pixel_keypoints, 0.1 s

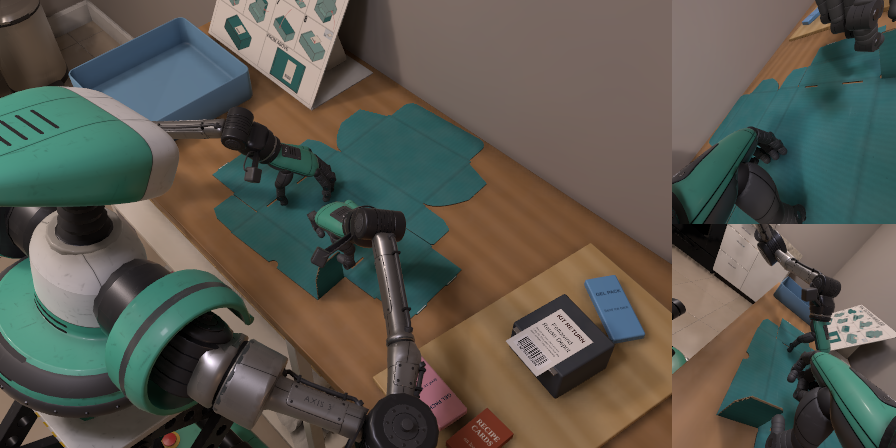R -8 45 1383, -1 55 83, -59 -68 44, 30, tips 17 16 107, 16 78 108, 6 44 74, -10 40 66, -22 39 60. L -62 -54 1555, 8 65 76, -99 15 -3, 70, tips 15 -3 124, 21 -88 126, 4 -88 125, -12 -90 122, -27 -92 108. Base. Camera 1157, -6 -65 -76

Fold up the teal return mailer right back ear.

R527467492533541491516508494t500500500i500500500m500500499r500500500l500500500 L462401506449468505488459505t500497500i500499500m500500501r500500500l500500500 B500500500
